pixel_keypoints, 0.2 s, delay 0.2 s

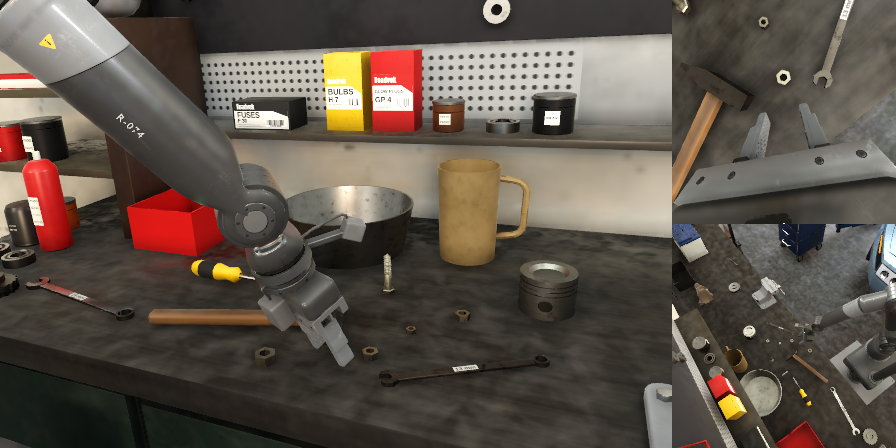R -8 152 698, 37 77 52, 60 24 -77, 44. Camera 1279, -5 -94 -33

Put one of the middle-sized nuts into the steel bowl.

R459569501
